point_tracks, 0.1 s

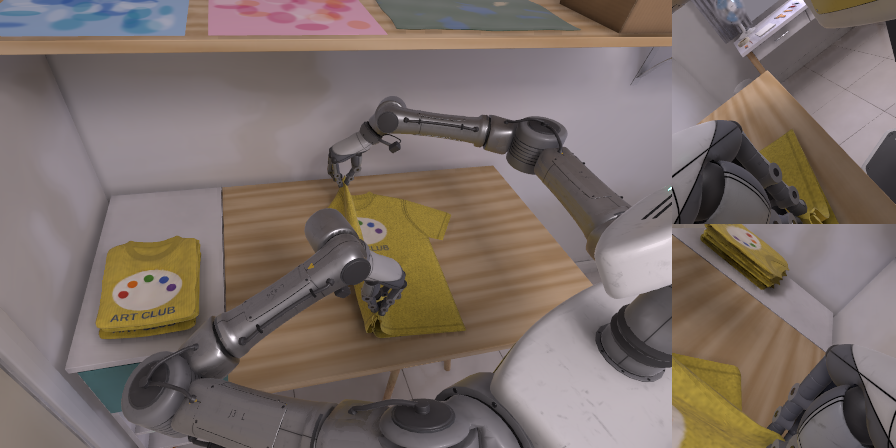R 17 -120 1119, -9 69 71, -98 6 -18, 0, tips 16 38 135, 23 55 136, 5 53 136, -11 51 132. L 91 170 824, -4 73 68, -98 9 -16, 0, tips 17 -40 134, 27 -52 135, 9 -52 136, -11 -51 132. Base. Camera 1557, 7 -72 -69
0: (345.9, 144.8, 1.034)
1: (344.6, 180.2, 1.121)
2: (337.6, 180.5, 1.118)
3: (0.016, 0.038, 0.135)
4: (0.023, 0.055, 0.136)
5: (0.005, 0.053, 0.136)
6: (-0.011, 0.051, 0.132)
10: (386.8, 267.3, 0.742)
11: (374.4, 305.8, 0.822)
12: (383.8, 304.6, 0.825)
13: (0.017, -0.040, 0.134)
14: (0.027, -0.052, 0.135)
15: (0.009, -0.052, 0.136)
16: (-0.011, -0.051, 0.132)
base: (0.000, 0.000, 0.000)

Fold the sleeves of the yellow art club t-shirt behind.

0: (356.9, 134.8, 1.020)
1: (354.6, 171.5, 1.107)
2: (347.6, 171.8, 1.104)
3: (0.020, 0.071, 0.120)
4: (0.021, 0.037, 0.127)
5: (0.005, 0.041, 0.130)
6: (-0.011, 0.052, 0.132)
10: (402.6, 254.9, 0.730)
11: (389.1, 297.0, 0.807)
12: (398.6, 295.8, 0.810)
13: (0.021, -0.070, 0.121)
14: (0.020, -0.035, 0.127)
15: (0.006, -0.042, 0.130)
16: (-0.011, -0.052, 0.132)
